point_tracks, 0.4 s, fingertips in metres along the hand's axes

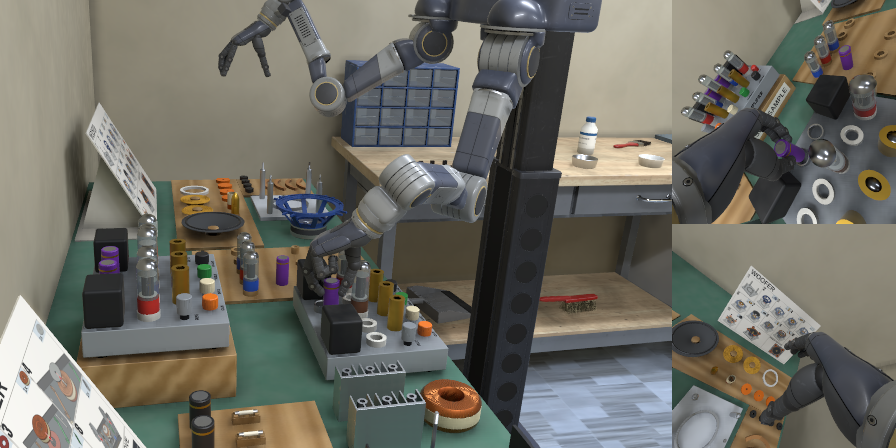R -244 -410 1822, -6 94 33, -97 3 -25, 96, tips 15 -12 123, 21 106 124, 4 106 125, -13 107 122, -28 104 102. L -6 110 1164, -5 94 33, 96 14 -24, 19, tips 16 -31 124, 24 -65 125, 6 -65 126, -10 -42 56, -22 -42 51. Base. Camera 595, 6 -94 -33
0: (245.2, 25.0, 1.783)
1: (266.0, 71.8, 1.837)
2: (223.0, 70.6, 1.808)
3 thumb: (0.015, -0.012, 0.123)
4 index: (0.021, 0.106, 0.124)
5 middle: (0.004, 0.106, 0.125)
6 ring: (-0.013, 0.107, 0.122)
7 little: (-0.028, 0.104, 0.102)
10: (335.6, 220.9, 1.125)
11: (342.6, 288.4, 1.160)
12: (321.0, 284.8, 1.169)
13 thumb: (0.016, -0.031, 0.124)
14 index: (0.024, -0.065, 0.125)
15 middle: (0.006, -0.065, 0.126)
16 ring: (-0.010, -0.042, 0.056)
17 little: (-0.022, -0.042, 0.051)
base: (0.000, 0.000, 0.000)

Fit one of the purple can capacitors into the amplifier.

10: (336.5, 222.3, 1.124)
11: (339.7, 289.3, 1.160)
12: (326.2, 287.0, 1.166)
13 thumb: (0.017, -0.051, 0.117)
14 index: (0.022, -0.056, 0.123)
15 middle: (0.006, -0.054, 0.121)
17 little: (-0.021, -0.042, 0.051)
